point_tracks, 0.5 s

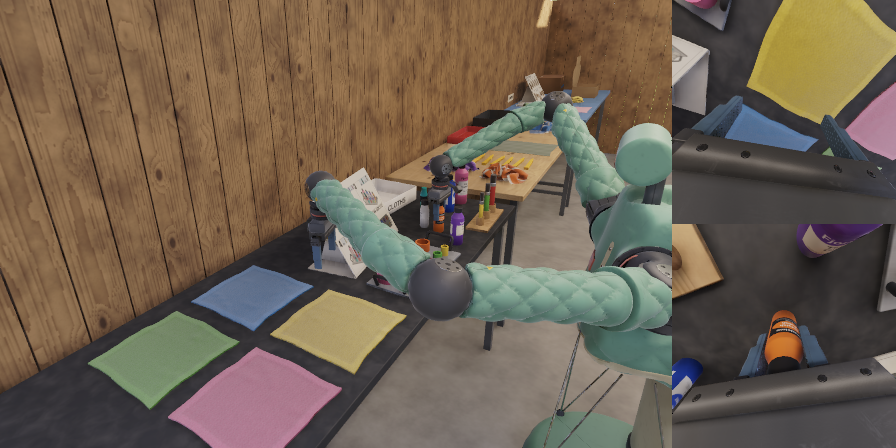R 419 -34 1820, 5 92 40, -60 35 -72, 41. L -30 90 1300, 5 92 39, -31 38 -87, 110. Base. Camera 774, -5 -92 -39
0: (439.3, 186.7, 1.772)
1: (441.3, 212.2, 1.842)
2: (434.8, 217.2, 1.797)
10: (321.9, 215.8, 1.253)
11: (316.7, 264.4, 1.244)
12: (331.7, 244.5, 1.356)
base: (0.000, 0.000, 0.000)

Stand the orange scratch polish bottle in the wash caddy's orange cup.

0: (439.9, 170.1, 1.743)
1: (441.6, 197.0, 1.810)
2: (435.6, 201.2, 1.770)
10: (322.0, 215.6, 1.253)
11: (316.8, 264.3, 1.243)
12: (331.8, 244.3, 1.356)
